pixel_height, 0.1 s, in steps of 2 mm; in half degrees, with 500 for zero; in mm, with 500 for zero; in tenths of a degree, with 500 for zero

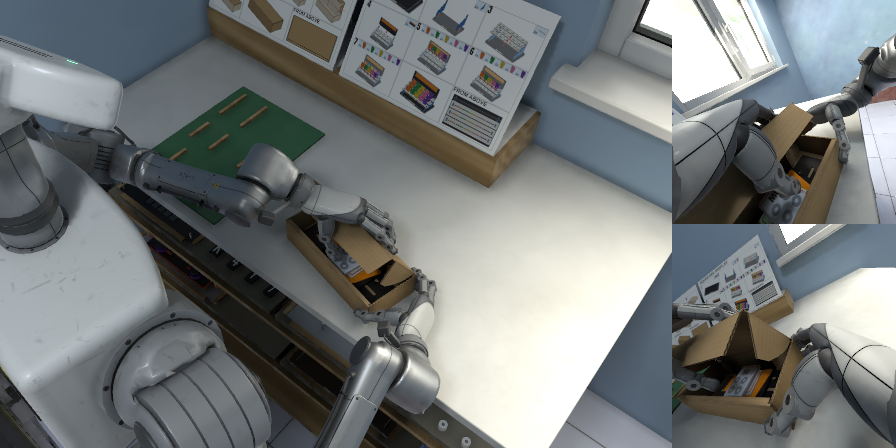R 106 1039 689, -53 45 72, 80 -2 59, 104, tips 9 -10 131, 23 123 128, 7 121 129, -11 121 127. L 57 975 736, 35 91 -24, -93 37 6, 89, tips 11 -6 134, 24 -116 132, 6 -106 135, -11 -106 131. Base. Camera 1854, 1 77 64, 100 -1 0

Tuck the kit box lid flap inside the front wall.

R382292408500497499497t495526502i501482506m500493501r500494502 L360255432500503503501t496502500i502502501m501502501r500501501 B500500500
